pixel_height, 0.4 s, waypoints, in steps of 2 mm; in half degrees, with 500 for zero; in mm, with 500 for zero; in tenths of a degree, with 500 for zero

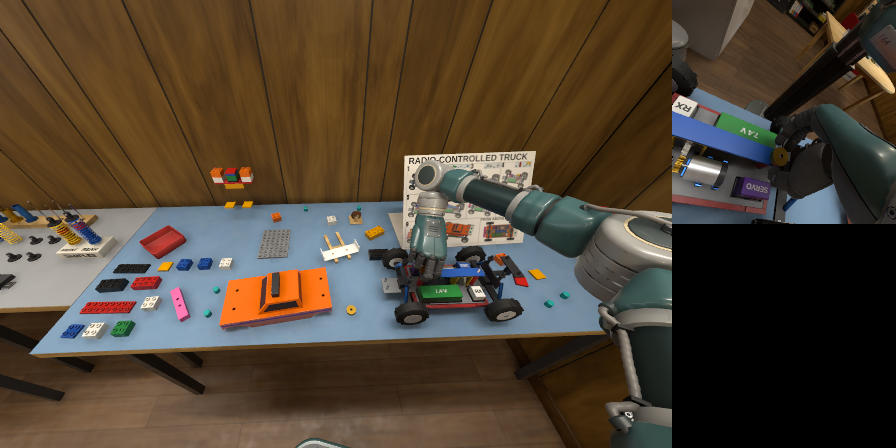R 223 460 338, -1 100 -3, -17 -3 -98, 29, tips 15 25 124, 24 69 125, 6 69 125, -10 40 66, -21 39 60. Base. Camera 1393, 0 68 74, 100 0 0

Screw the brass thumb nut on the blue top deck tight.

R425268466500503500491t500504500i500496500m500495500r500500499l500500500 B500500500
